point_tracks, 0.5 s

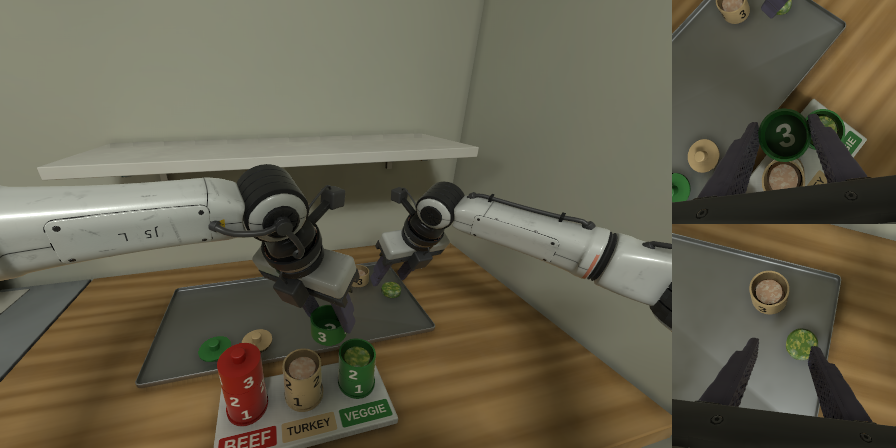R 123 122 666, -17 59 79, 94 -13 31, 60. L -10 150 471, 21 66 72, 87 21 -45, 59. Base. Camera 466, 0 -91 -41
0: (407.4, 248.7, 0.571)
1: (372.4, 278.8, 0.653)
2: (403.1, 272.2, 0.678)
10: (308.7, 275.8, 0.385)
11: (350.3, 323.2, 0.454)
12: (309.0, 306.6, 0.489)
base: (0.000, 0.000, 0.000)

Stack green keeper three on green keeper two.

0: (409.0, 244.7, 0.608)
1: (376.6, 271.9, 0.696)
2: (406.3, 266.6, 0.716)
10: (349.4, 279.3, 0.382)
11: (386.7, 329.2, 0.445)
12: (345.6, 309.7, 0.485)
